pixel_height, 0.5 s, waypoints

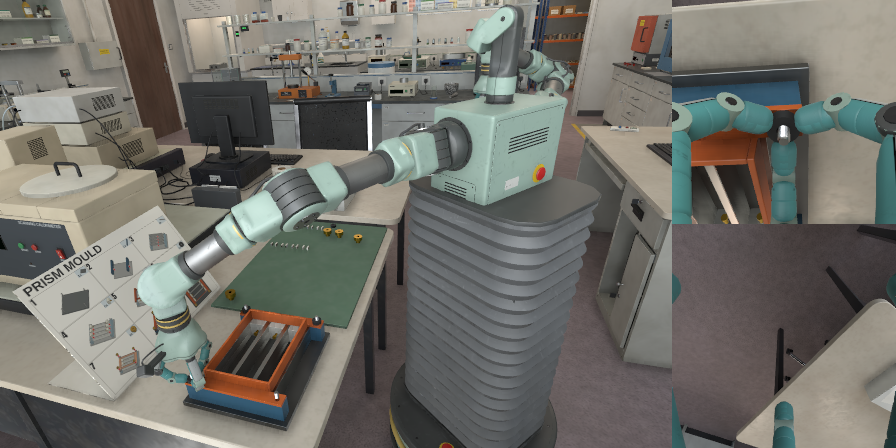R 490 319 1373, 0 100 0, -98 0 22, 142, tips 0 -82 147, 71 41 147, -71 41 147. L -331 633 592, 1 100 0, -99 1 -15, 18, tips 0 17 131, 15 -9 131, -14 -8 131. Base. Camera 692, -3 44 90, 100 6 0

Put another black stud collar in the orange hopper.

R484120373500500500500 L193376064500500500507t500504500i504498500m496498500 B500500500
